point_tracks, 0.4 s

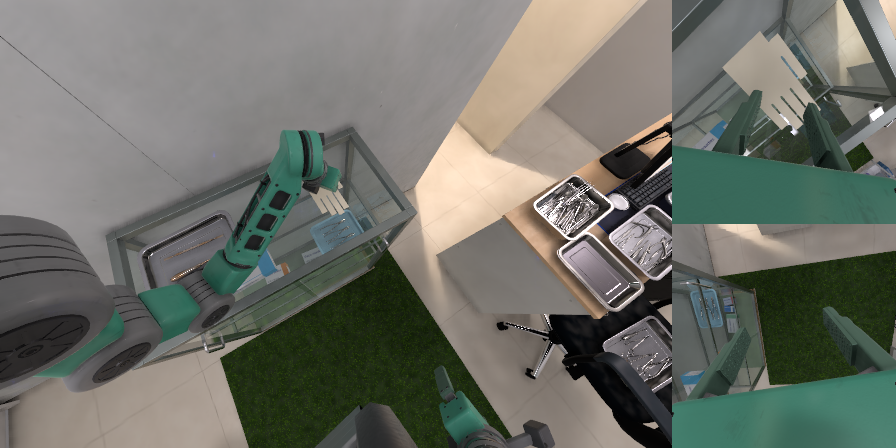R 250 349 449, 27 14 95, 61 74 -28, 98. L -32 -115 648, 14 5 99, 91 38 -15, 55. Base. Camera 1635, 0 -36 -93
0: (480.3, 444.5, 0.335)
1: (437.8, 369.4, 0.466)
2: (482.7, 426.1, 0.433)
10: (314.5, 171.9, 0.530)
11: (335.9, 187.9, 0.643)
12: (312.5, 178.8, 0.654)
base: (0.000, 0.000, 0.000)

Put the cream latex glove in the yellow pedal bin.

0: (480.4, 444.3, 0.335)
1: (438.0, 369.3, 0.466)
2: (482.9, 426.0, 0.433)
10: (311.4, 170.4, 0.589)
11: (330.8, 184.3, 0.703)
12: (308.6, 177.5, 0.712)
